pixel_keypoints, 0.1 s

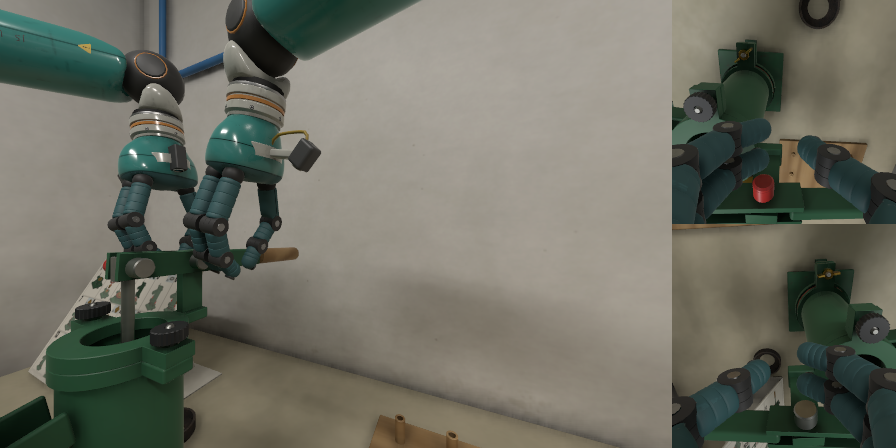R -108 38 267, -15 99 8, -41 1 -91, 17, tips 0 -18 145, 12 17 147, -12 16 147. L -216 37 314, 14 99 -7, 41 0 91, 18, tips 0 18 145, 12 -17 147, -12 -18 147. Base. Head 25 0. Camera 355, 0 -100 0

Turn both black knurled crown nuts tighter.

R401379417406553422373563390t500500500i500500500m500501500 L306404436329543456292549431t500500500i500501499m500501500 B500500500 E500500
